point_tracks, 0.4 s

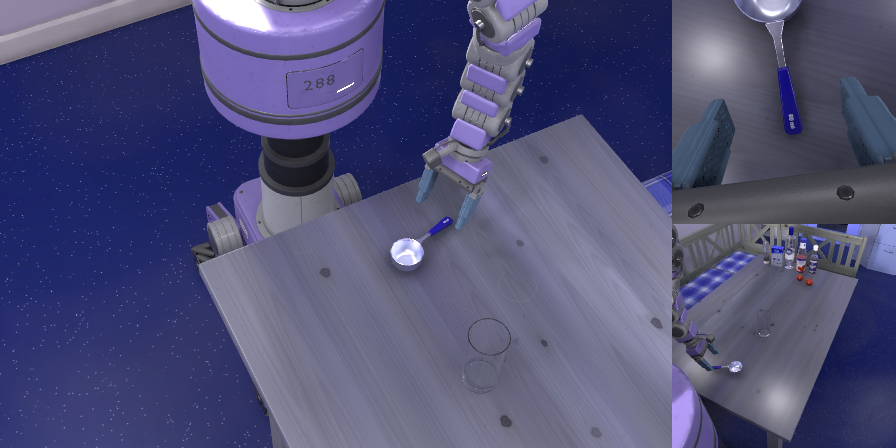R 193 -29 1826, -25 77 58, -75 -54 39, 79. Camera 2260, 0 -60 -80
0: (463.4, 152.9, 1.756)
1: (463.9, 221.7, 1.807)
2: (420.6, 192.7, 1.845)

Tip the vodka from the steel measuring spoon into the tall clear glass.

0: (483.2, 113.3, 1.725)
1: (486.3, 186.7, 1.773)
2: (435.0, 153.5, 1.817)
